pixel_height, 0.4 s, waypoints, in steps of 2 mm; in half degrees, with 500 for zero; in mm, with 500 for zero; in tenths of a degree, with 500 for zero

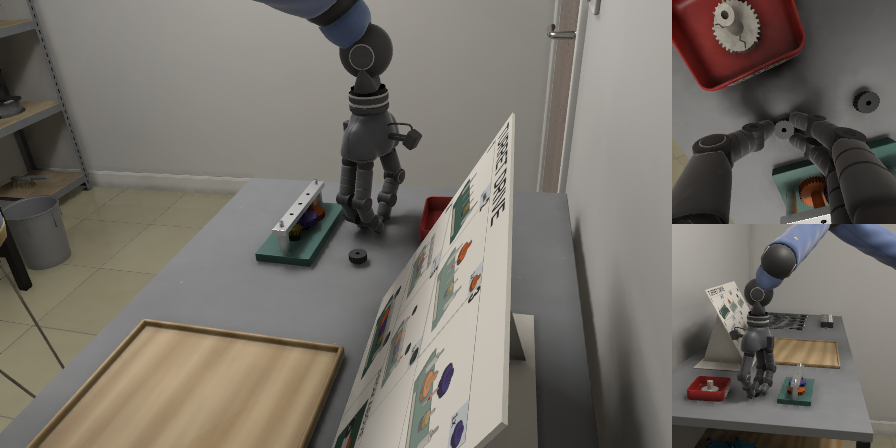R 30 438 827, 0 100 0, -64 0 -77, 18, tips 0 -23 177, 15 16 179, -15 18 178. Base. Camera 1282, -4 48 88, 100 8 0

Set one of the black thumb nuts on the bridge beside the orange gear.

R374210425500500500483t500513495i500492496m500493497 B500500500
